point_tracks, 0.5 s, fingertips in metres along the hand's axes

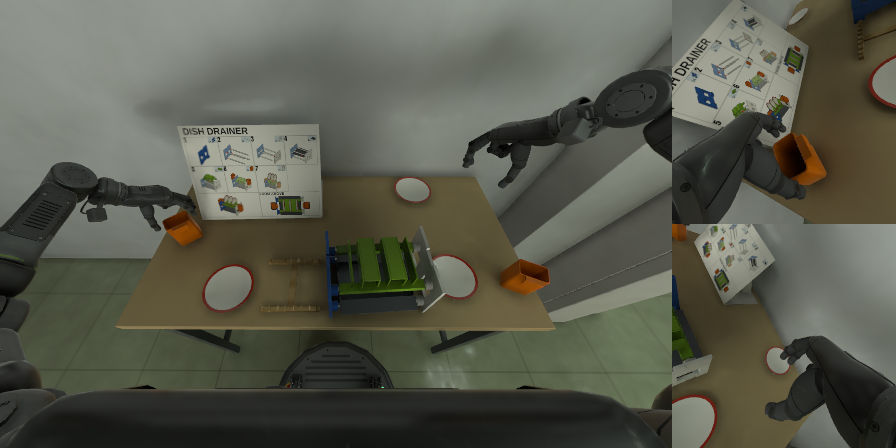R 340 -119 507, -1 59 81, -57 -66 48, 70, tips 15 4 124, 24 89 125, 6 89 125, -10 40 66, -22 39 60. L -483 -16 672, 0 59 81, -78 50 -37, 87, tips 15 4 125, 23 -98 125, 6 -97 125, -10 -40 66, -22 -39 59. Base. Head 0 52. Camera 628, 0 -59 -81
0: (521.0, 119.2, 0.410)
1: (503.8, 181.9, 0.485)
2: (467.9, 159.8, 0.529)
3 thumb: (0.015, 0.004, 0.124)
4 index: (0.024, 0.089, 0.125)
5 middle: (0.006, 0.089, 0.125)
6 ring: (-0.010, 0.040, 0.066)
7 little: (-0.022, 0.039, 0.060)
10: (146.9, 189.3, 0.575)
11: (154.9, 226.8, 0.653)
12: (192.1, 209.3, 0.692)
13 thumb: (0.015, 0.004, 0.125)
14 index: (0.023, -0.098, 0.125)
15 middle: (0.006, -0.097, 0.125)
16 ring: (-0.010, -0.040, 0.066)
17 little: (-0.022, -0.039, 0.059)
base: (0.000, 0.000, 0.000)
head: (0.001, 0.906)

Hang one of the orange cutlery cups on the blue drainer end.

0: (521.2, 119.1, 0.410)
1: (504.0, 181.9, 0.485)
2: (468.0, 159.7, 0.529)
4 index: (0.024, 0.090, 0.125)
5 middle: (0.006, 0.090, 0.125)
7 little: (-0.021, 0.039, 0.060)
10: (152.1, 194.4, 0.591)
11: (159.4, 230.5, 0.668)
12: (195.4, 213.1, 0.707)
16 ring: (-0.010, -0.041, 0.066)
17 little: (-0.021, -0.039, 0.059)
head: (-0.001, 0.904)
